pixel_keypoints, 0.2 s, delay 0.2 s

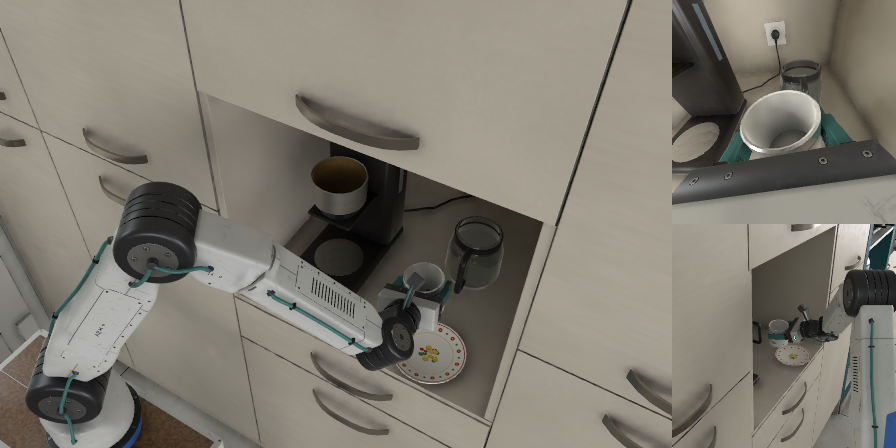R 179 115 1332, 44 -40 80, 90 22 -38, 74. Camera 1172, -1 -70 -71

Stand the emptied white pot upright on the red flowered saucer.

R560646514568590509606616513
